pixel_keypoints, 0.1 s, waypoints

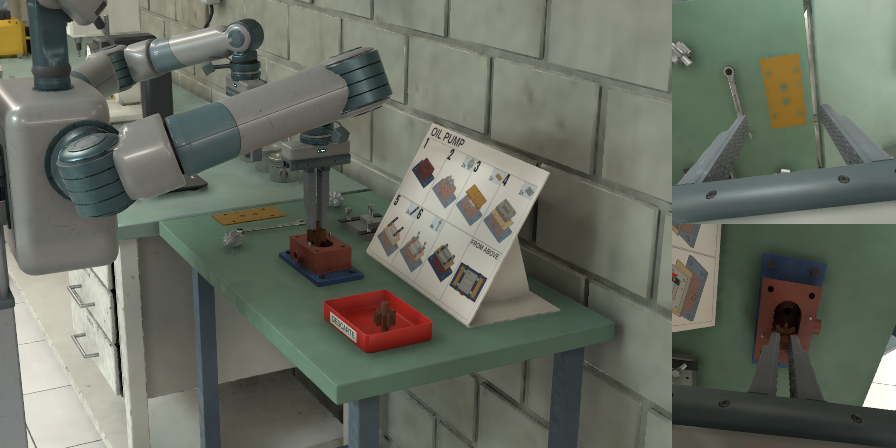R -39 -4 2135, 0 95 31, -89 14 -43, 12. L -201 -166 2425, 0 95 31, -44 -28 85, 96. Camera 756, 0 -95 -31

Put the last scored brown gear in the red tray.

R479388494484475493476476495 L410312500402381500421398500
